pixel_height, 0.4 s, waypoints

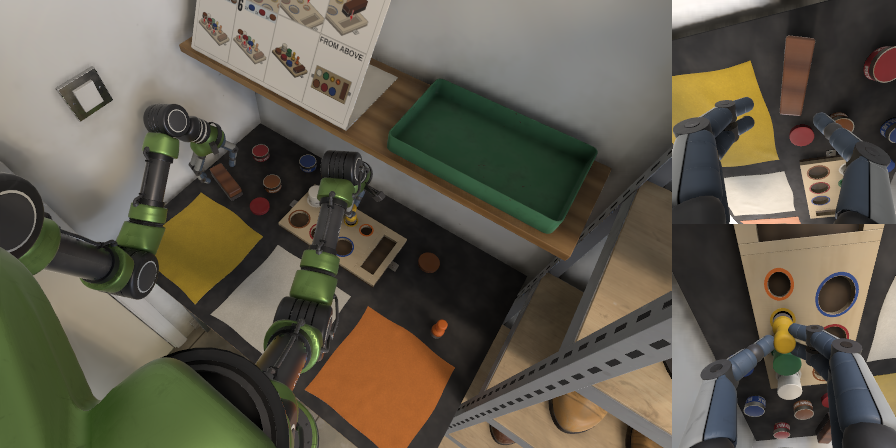R 56 904 612, -3 100 -2, -59 -4 -81, 13, tips 0 -17 145, 12 13 147, -12 13 146. L -314 880 718, 0 100 0, 79 0 61, 66, tips 0 42 145, 12 -41 147, -12 -41 147. Base. Camera 991, 1 85 52, 100 -1 0

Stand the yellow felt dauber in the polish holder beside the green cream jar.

R351207085501500500487t500510496i500491496m500492497 L217168112501500501501t500501500i500500500m500500500 B500500500
